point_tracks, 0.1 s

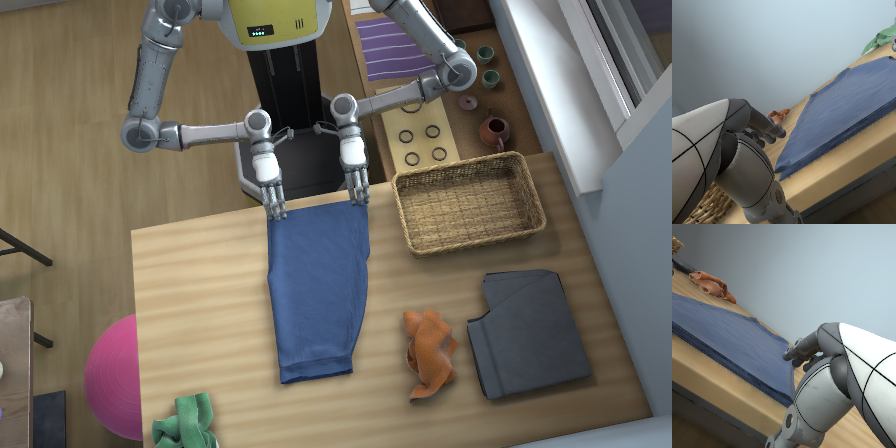R -161 -56 1666, 14 83 55, 13 53 -84, 104, tips 9 -11 133, 25 112 135, 7 113 136, -11 113 132. L 50 -96 1675, 13 82 55, -13 -54 83, 104, tips 9 10 133, 25 -110 136, 7 -112 135, -11 -113 132. Base. Camera 1534, -4 -38 -92
0: (270.1, 166.3, 1.601)
1: (277.2, 192.8, 1.718)
2: (279.5, 214.7, 1.615)
3: (0.009, -0.011, 0.133)
4: (0.025, 0.112, 0.135)
5: (0.007, 0.113, 0.136)
6: (-0.011, 0.113, 0.132)
10: (347.2, 152.1, 1.609)
11: (349.1, 179.3, 1.726)
12: (355.8, 200.4, 1.623)
13: (0.009, 0.010, 0.133)
14: (0.025, -0.110, 0.136)
15: (0.007, -0.112, 0.135)
16: (-0.011, -0.113, 0.132)
base: (0.000, 0.000, 0.000)

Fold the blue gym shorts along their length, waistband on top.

0: (270.0, 166.7, 1.603)
1: (277.2, 193.1, 1.721)
2: (279.5, 215.0, 1.617)
10: (347.0, 152.9, 1.611)
11: (348.9, 179.9, 1.728)
12: (355.6, 201.1, 1.625)
14: (0.025, -0.112, 0.135)
15: (0.007, -0.113, 0.135)
